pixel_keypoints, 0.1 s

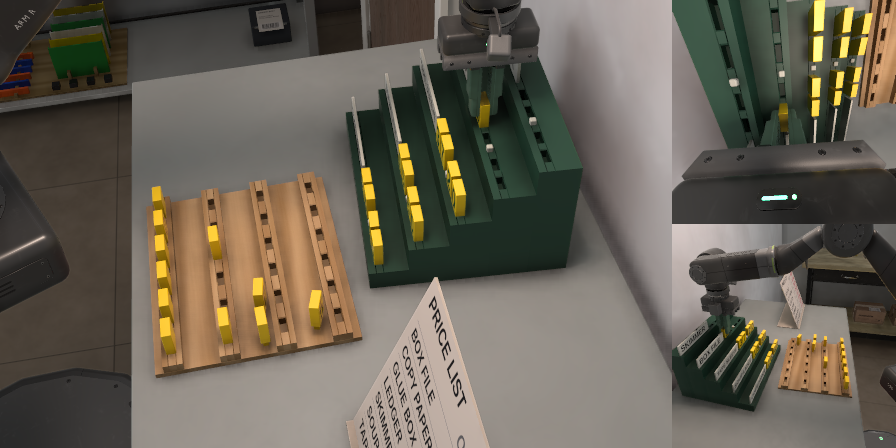R 184 -150 1153, 6 70 72, -99 10 -2, 11. Base. Camera 901, -6 -69 -72

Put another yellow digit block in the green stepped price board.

R650201502663320502627325502
